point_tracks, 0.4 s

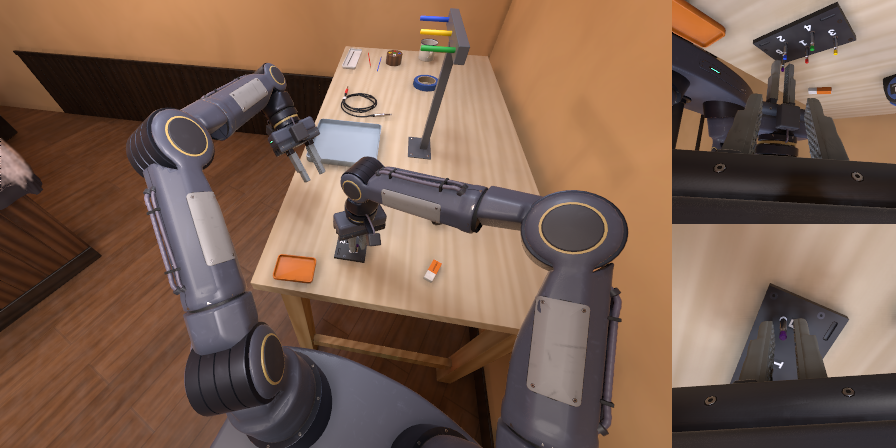R 53 54 704, 0 62 79, -95 25 -19, 16. L -56 -125 685, 46 86 23, 76 -51 40, 36. Camera 626, 0 -62 -79
0: (359.2, 213.7, 0.610)
1: (362.7, 242.3, 0.708)
2: (349.4, 246.1, 0.701)
10: (287.9, 126.2, 0.657)
11: (321.0, 167.2, 0.696)
12: (303.0, 177.1, 0.673)

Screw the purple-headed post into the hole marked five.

0: (359.3, 213.7, 0.610)
1: (359.8, 243.2, 0.706)
2: (352.4, 245.3, 0.702)
10: (287.9, 126.2, 0.658)
11: (321.0, 167.2, 0.696)
12: (303.0, 177.1, 0.674)
